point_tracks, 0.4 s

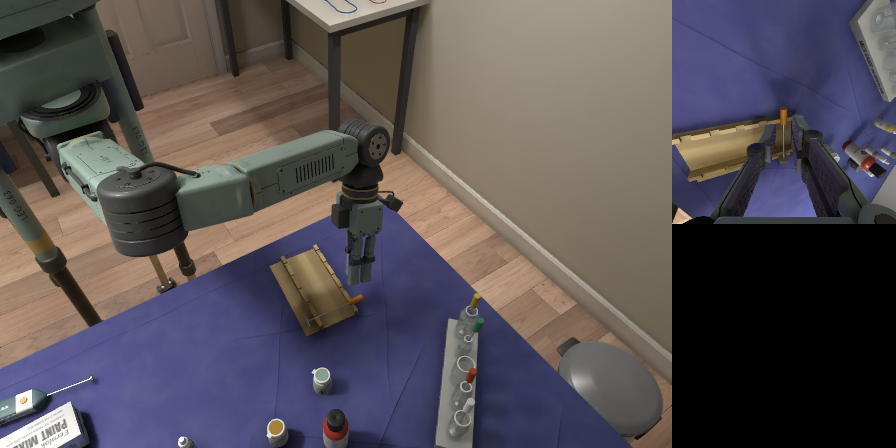R 37 87 895, -3 91 42, 43 39 -82, 20. Base. Camera 802, 0 -67 -74
0: (357.8, 210.6, 0.845)
1: (349.8, 264.6, 0.912)
2: (359.6, 274.6, 0.879)
base: (0.000, 0.000, 0.000)

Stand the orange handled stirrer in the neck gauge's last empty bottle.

0: (360.3, 228.3, 0.865)
1: (352.2, 280.0, 0.931)
2: (362.2, 290.2, 0.898)
